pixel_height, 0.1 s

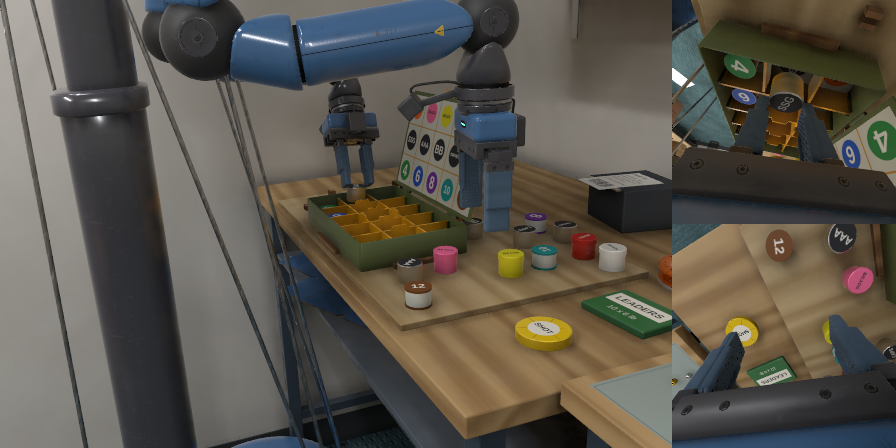R 168 239 767, 0 100 0, -9 0 100, 94. L 21 288 1152, 8 88 -47, 95 8 31, 34. Base. Camera 376, -2 31 95, 100 6 0

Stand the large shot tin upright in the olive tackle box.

R482208137 L356180084500500500467 B500500500
